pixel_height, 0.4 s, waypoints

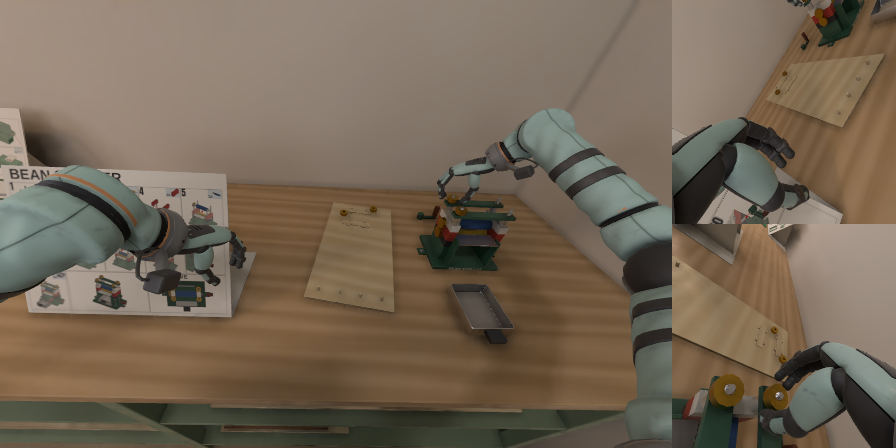R 313 300 492, 0 100 0, -83 0 56, 33, tips 13 17 104, 20 64 105, 5 62 105. L -175 313 250, 0 100 0, -44 0 -90, 30, tips 12 -18 105, 20 -61 105, 5 -61 105. Base. Camera 475, 3 63 78, 100 -4 0

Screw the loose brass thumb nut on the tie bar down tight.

R452196175500467500501t500498501i500498500m500501501 L225269162500500500499t500499500i500500501m500500500 B499500500
